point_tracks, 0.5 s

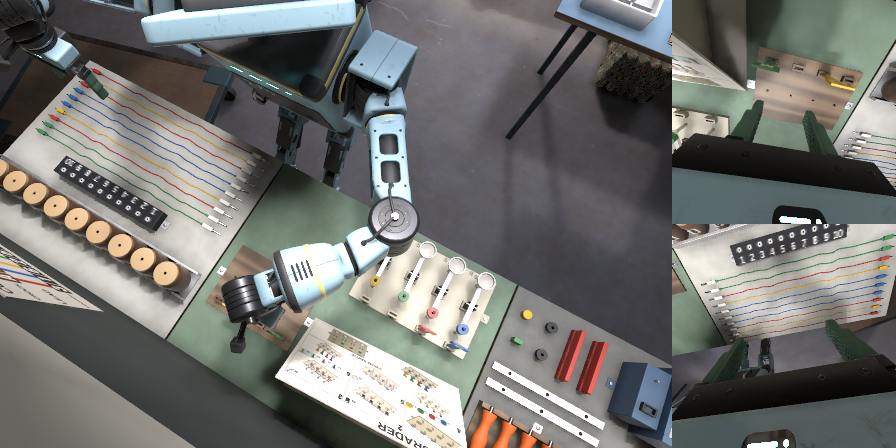R -572 -318 868, 0 31 95, -88 -46 15, 110. L -166 200 904, 1 31 95, -87 -47 16, 56. Base. Camera 1107, 0 -31 -95
0: (40.9, 40.7, 0.754)
1: (102.7, 92.9, 0.858)
2: (57.6, 69.7, 0.878)
10: (253.2, 303.3, 0.790)
11: (250.3, 300.6, 0.910)
12: (277.6, 317.1, 0.898)
base: (0.000, 0.000, 0.000)

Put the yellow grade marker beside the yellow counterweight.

0: (41.0, 40.6, 0.754)
1: (102.8, 92.8, 0.858)
2: (57.7, 69.6, 0.878)
10: (211.3, 299.7, 0.826)
11: (213.8, 297.8, 0.946)
12: (239.5, 313.7, 0.934)
